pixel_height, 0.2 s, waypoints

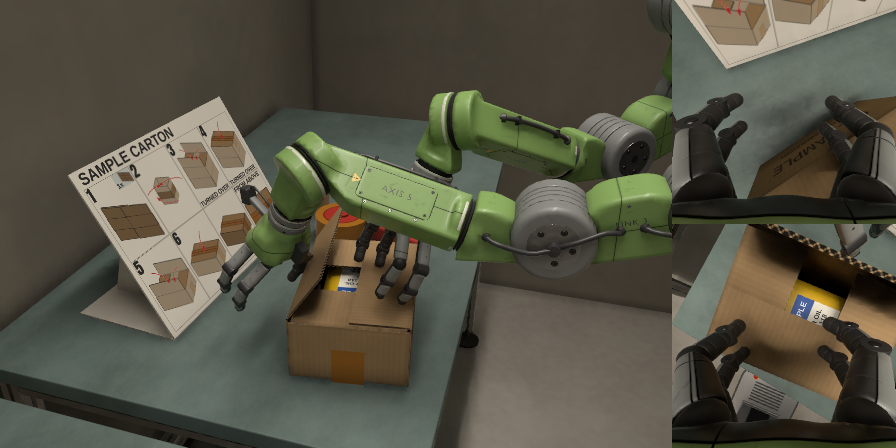R 63 524 819, -41 91 -12, -27 0 96, 85, tips 18 -50 146, 18 51 147, -18 50 146, -18 -51 146. L -121 550 844, -34 88 33, 69 -1 72, 91, tips 18 53 146, 18 -53 146, -18 -54 147, -18 52 147. Base. Camera 651, 0 47 88, 100 1 0

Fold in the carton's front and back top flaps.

R383267137500500502499t500499500i500500500m500502501r500501501 L258274113499501500501t500501500i500500500m500500500r500507499 B500500500
